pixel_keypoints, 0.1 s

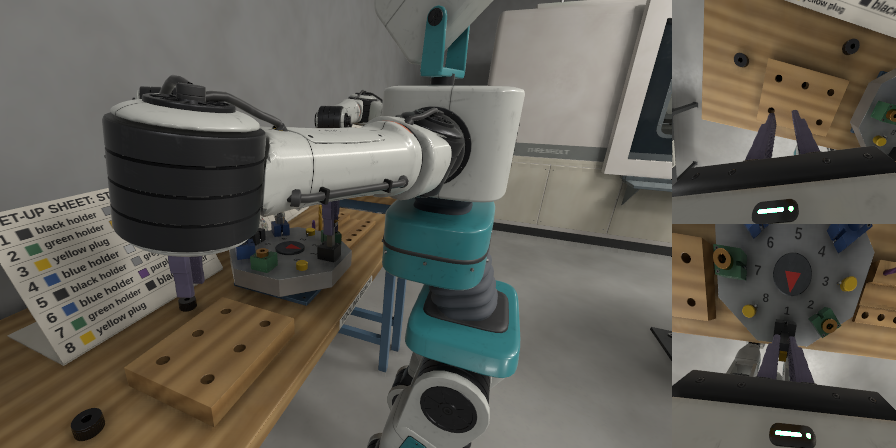R -13 11 848, -1 94 35, 41 -32 85, 16. L -232 93 541, -2 94 35, 2 -35 94, 30. Base. Camera 472, 2 -94 -35

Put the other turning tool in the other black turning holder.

R494440505490515497498505512 L344479500 B500500500
